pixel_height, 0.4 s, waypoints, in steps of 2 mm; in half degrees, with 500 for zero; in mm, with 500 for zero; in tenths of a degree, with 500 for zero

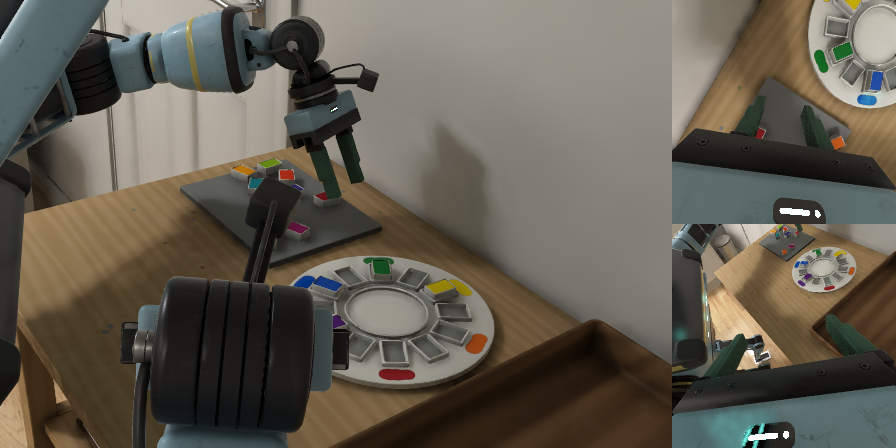R -47 386 490, -7 60 80, 100 2 7, 110. L 47 575 1115, 37 90 -24, -55 0 -84, 51. Base. Camera 1474, 3 50 86, 100 -6 0

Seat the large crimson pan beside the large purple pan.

R236343544 L328174440500530499500 B500500500
